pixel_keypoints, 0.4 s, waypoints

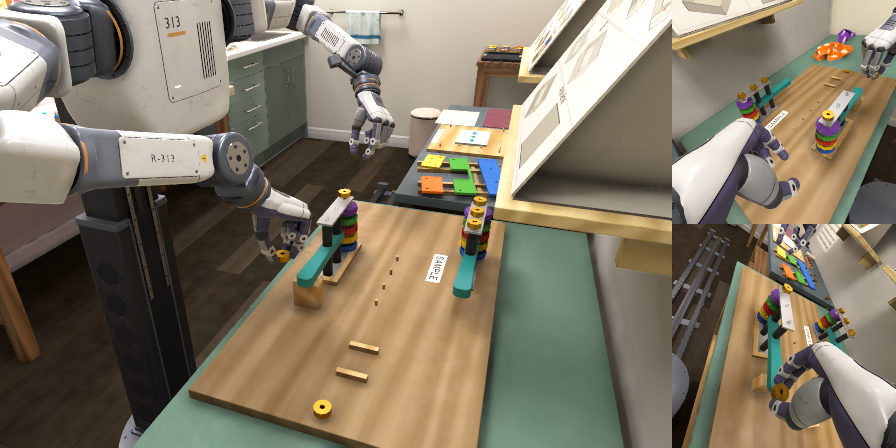R -91 47 820, 1 88 47, 72 -33 61, 17, tips 16 30 124, 24 62 125, 7 63 126, -10 43 56, -22 41 51. L 56 -165 1115, -32 93 19, -63 -36 69, 15, tips 15 -26 125, 15 -68 125, 6 -43 74, -10 -41 66, -21 -39 60. Base. Camera 567, -1 -89 -46

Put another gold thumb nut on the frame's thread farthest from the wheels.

R473389564471488565478481557t500509498i500497499m499495498r500500500l500500500 L541315500518387502530395498t500501500i500500500m500500500r500500500l499500499 B500500500
